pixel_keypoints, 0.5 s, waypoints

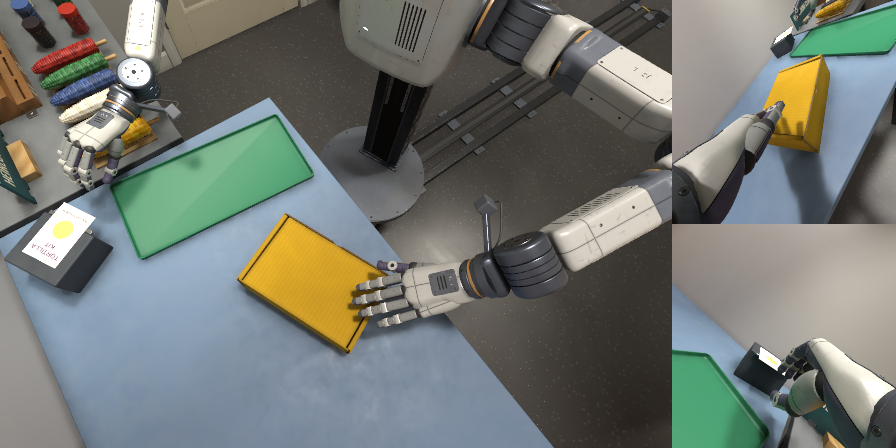R -484 -89 710, -33 85 42, -26 34 -90, 28, tips 15 25 125, 21 69 126, 3 68 125, -12 69 122, -28 71 109. L 136 121 640, -9 36 93, 99 -9 14, 27, tips 56 -104 74, 27 -141 100, 4 -151 105, -18 -145 98, -40 -123 85. Base. Camera 1537, 5 -36 -93

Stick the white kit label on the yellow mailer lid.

R247389474257468480232480471t500500500i500500500m500500500r500500500l500500500 L595573500587593501559599499t500499500i500497496m500497495r500500500l500501500 B500500500
